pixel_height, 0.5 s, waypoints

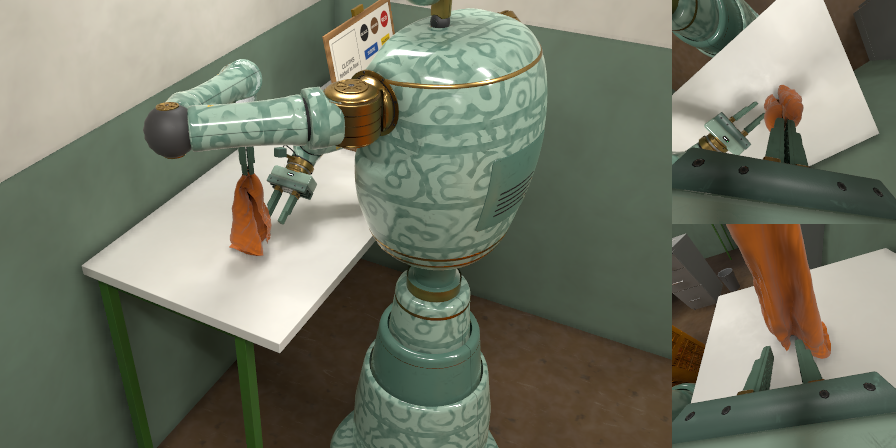R -151 999 1469, -41 57 -71, -86 1 51, 31. L -198 818 1391, 0 100 1, -97 0 -24, 3. Base. Camera 1075, 0 57 82, 100 0 0

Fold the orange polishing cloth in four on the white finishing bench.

R268230054500500500500 L247167258500500500503 B500500500
